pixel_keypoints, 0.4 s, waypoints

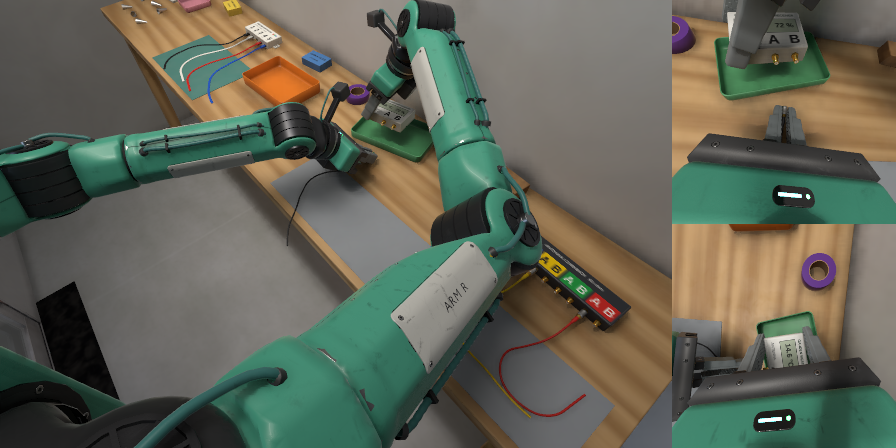R 85 -250 795, -28 32 91, 62 -66 42, 54. L 66 -141 777, 67 5 74, 54 65 -53, 8. Camera 1339, -7 -60 -80

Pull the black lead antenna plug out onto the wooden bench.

R564262500530334502548310497 L492379503534402506528394500
